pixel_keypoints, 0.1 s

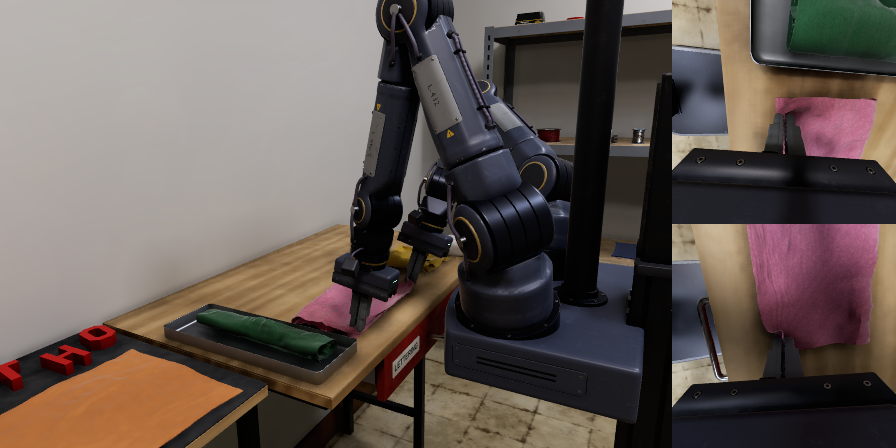R 173 125 1151, -31 94 17, -81 -35 47, 2. L 41 184 929, -13 94 33, -85 -28 45, 2. Base. Camera 1219, -3 -97 -24

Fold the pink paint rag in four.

R591506500582585496566574504 L531558501512640505530652496 B500500500
